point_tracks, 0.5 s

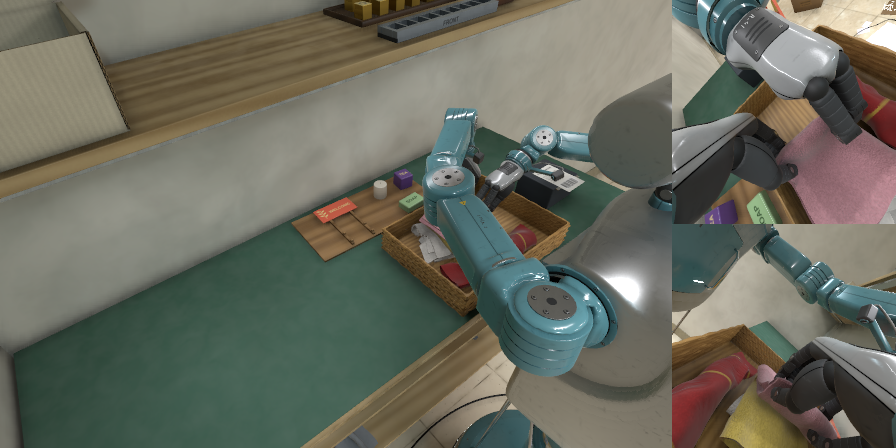R 373 -28 1033, -31 85 43, -77 4 -64, 6, tips 16 39 123, 21 60 125, 5 60 125. L 319 -66 1096, -31 85 42, -77 3 -64, 7, tips 16 -38 123, 20 -59 125, 4 -61 124. Base. Camera 794, -6 -75 -66
0: (506.7, 168.8, 0.982)
1: (486.0, 211.9, 1.041)
2: (480.4, 212.1, 1.025)
3: (0.016, 0.039, 0.123)
4: (0.021, 0.060, 0.125)
5: (0.005, 0.060, 0.125)
10: (474.9, 156.9, 1.046)
11: (451.4, 198.2, 1.088)
12: (457.3, 198.3, 1.105)
13: (0.016, -0.038, 0.123)
14: (0.020, -0.059, 0.125)
15: (0.004, -0.061, 0.124)
base: (0.000, 0.000, 0.000)

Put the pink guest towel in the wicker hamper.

0: (509.0, 171.5, 0.995)
1: (488.7, 213.8, 1.055)
2: (484.4, 214.2, 1.043)
3: (0.018, 0.054, 0.117)
4: (0.020, 0.047, 0.120)
5: (0.005, 0.054, 0.123)
10: (477.7, 159.4, 1.058)
11: (455.9, 200.1, 1.106)
12: (460.2, 199.8, 1.118)
13: (0.017, -0.053, 0.117)
14: (0.020, -0.049, 0.121)
15: (0.004, -0.057, 0.123)
